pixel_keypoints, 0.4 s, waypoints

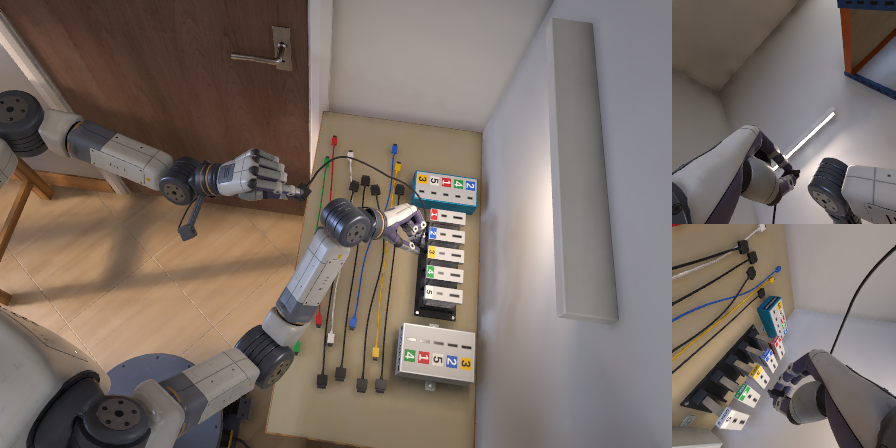R 169 44 1084, 65 63 43, 35 -75 56, 3, tips 15 38 125, 23 56 125, 7 56 126, -10 43 56, -22 42 50. L -73 -57 900, 96 18 22, -27 25 93, 0, tips 16 -35 124, 17 -53 126, 7 -45 63, -10 -43 56, -22 -42 51. Base. Camera 2000, 4 -40 -91

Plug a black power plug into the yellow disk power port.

R581491513611532534612521529t503524490i498489495m498488494r500500500l501499501 L405422534469433542471429543t503479492i503522490m500500500r500501500l500500500 B500500500
